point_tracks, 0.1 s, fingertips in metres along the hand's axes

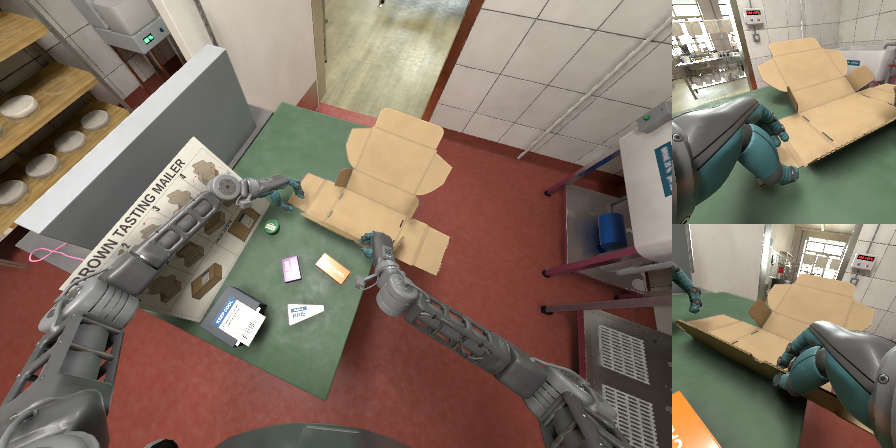R 89 63 702, -33 3 94, 28 -95 12, 0, tips 18 41 124, 23 54 125, 4 53 124, -12 52 120. L -136 -76 748, 48 49 72, -60 79 -14, 40, tips 15 -19 125, 21 -74 125, 4 -74 126, -12 -75 122. Base. Head 5 66. Camera 1568, 0 -41 -91
0: (383.8, 245.7, 0.588)
1: (362.5, 246.1, 0.701)
2: (364.1, 240.0, 0.703)
3 thumb: (0.018, 0.041, 0.124)
4 index: (0.023, 0.054, 0.125)
5 middle: (0.004, 0.053, 0.124)
6 ring: (-0.012, 0.052, 0.120)
10: (269.2, 177.3, 0.661)
11: (288.6, 207.4, 0.744)
12: (299.8, 193.5, 0.752)
13 thumb: (0.015, -0.019, 0.125)
14 index: (0.021, -0.074, 0.125)
15 middle: (0.004, -0.074, 0.126)
16 ring: (-0.012, -0.075, 0.122)
base: (0.000, 0.000, 0.000)
head: (0.081, 1.152)

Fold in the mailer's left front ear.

0: (383.5, 246.6, 0.594)
1: (362.5, 247.4, 0.706)
2: (364.1, 241.3, 0.709)
3 thumb: (0.016, 0.071, 0.109)
4 index: (0.019, 0.034, 0.116)
5 middle: (0.005, 0.046, 0.120)
6 ring: (-0.012, 0.050, 0.119)
10: (272.0, 192.7, 0.656)
11: (291.2, 221.4, 0.738)
12: (302.6, 207.4, 0.746)
15 middle: (0.004, -0.073, 0.126)
